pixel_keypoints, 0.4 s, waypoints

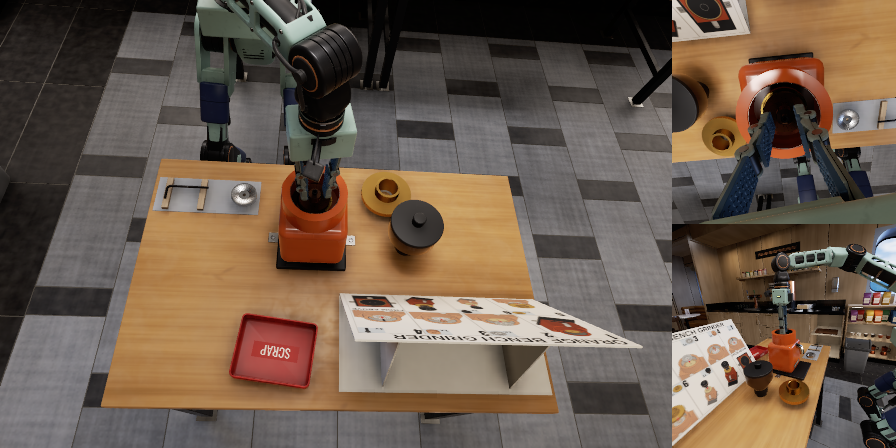R -36 -65 746, -8 46 88, -98 11 -15, 29. Base. Camera 850, 8 -46 -89

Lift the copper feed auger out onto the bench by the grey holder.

R482386509493446508464449507 B500500500
